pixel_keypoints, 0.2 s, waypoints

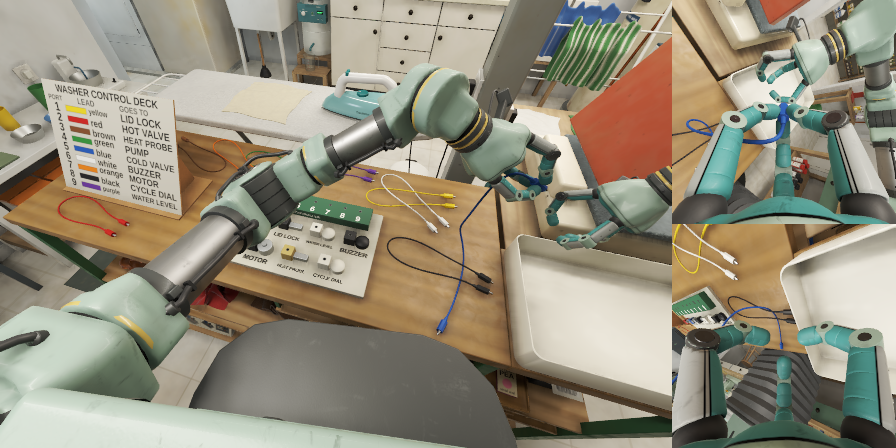R 439 22 540, -50 49 72, 33 87 -37, 34, tips 0 -25 132, 22 12 133, -21 13 132. L 325 -67 444, 84 40 36, 53 -48 -70, 7, tips 0 12 146, 11 -7 146, -8 -6 145. Base. Camera 1408, 0 -63 -78

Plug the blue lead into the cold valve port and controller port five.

R821448446735493477761529460i500500499m500500500 L666327375742372347711403384t500475484i471520475m527516477
